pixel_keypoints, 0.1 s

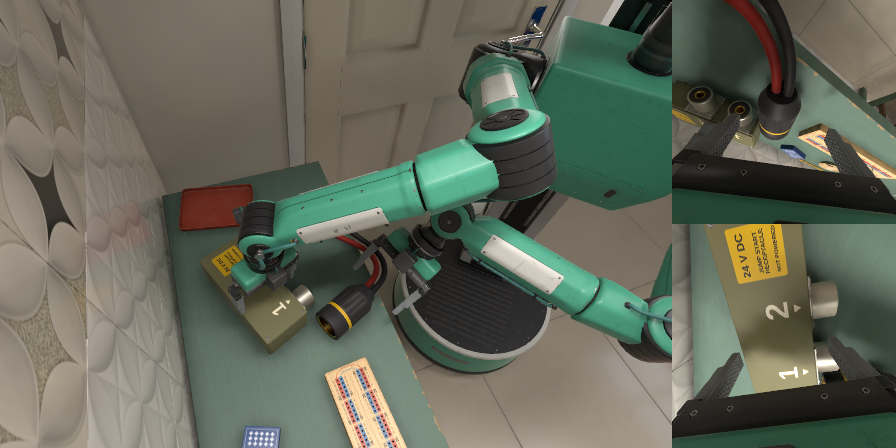R -140 129 788, -12 58 81, 72 -51 47, 110. L 87 127 811, -60 67 44, 66 72 -21, 110. Camera 1624, 5 -58 -82

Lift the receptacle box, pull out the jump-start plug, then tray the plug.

R434542487411625483458560491 L608537459588634460540557463
